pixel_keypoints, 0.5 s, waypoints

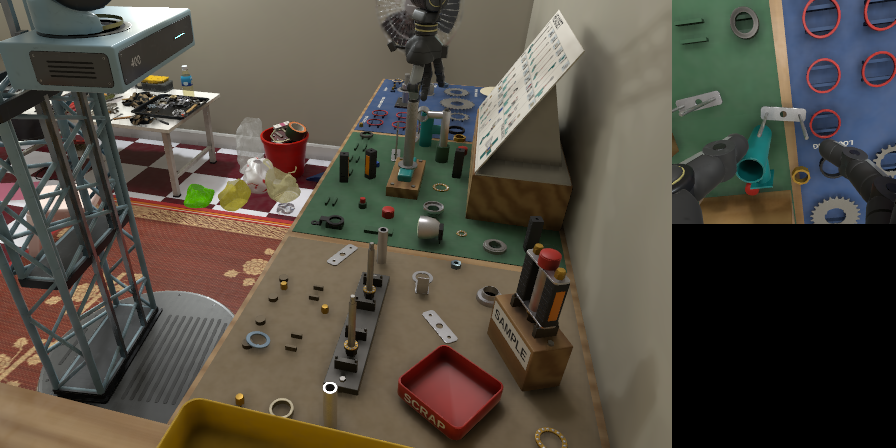R 239 -360 1448, 0 84 54, 41 -49 77, 72, tips 0 -49 176, 30 124 157, 0 47 178, -30 125 157. Base. Camera 1359, 0 -84 -54

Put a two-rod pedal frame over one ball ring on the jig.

R584273518576342520584327515t500500500i500500500m500499500r500500500
